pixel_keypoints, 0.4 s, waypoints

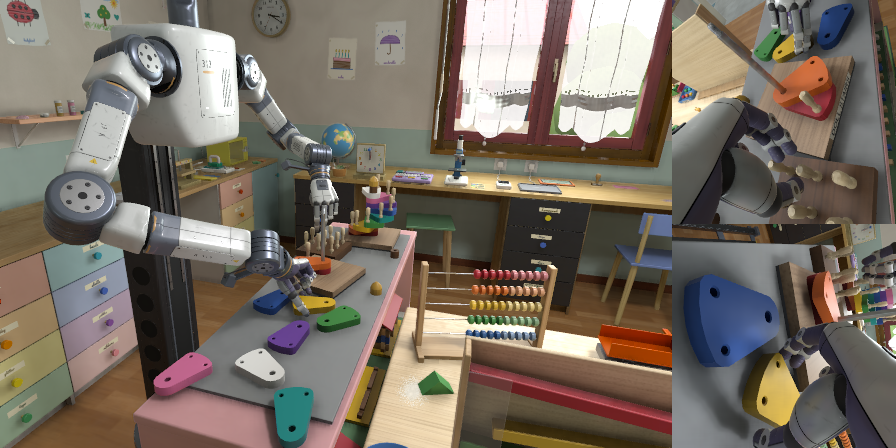R -75 184 994, 47 81 34, -7 -35 93, 74, tips 15 2 124, 23 91 125, 6 91 126, -10 40 66, -21 39 59. L -53 3 1260, -2 95 32, -21 -32 92, 22, tips 15 -28 124, 23 -65 125, 6 -66 125, -10 -40 66, -22 -39 59. Base. Camera 1322, 1 -95 -32

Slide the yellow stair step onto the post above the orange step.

R456549505466631503467602503t500500500i500501500m500499500l500500500 L482443500480496503483504497t500501500i500500500m500500500r500500500l500500500 B500500500
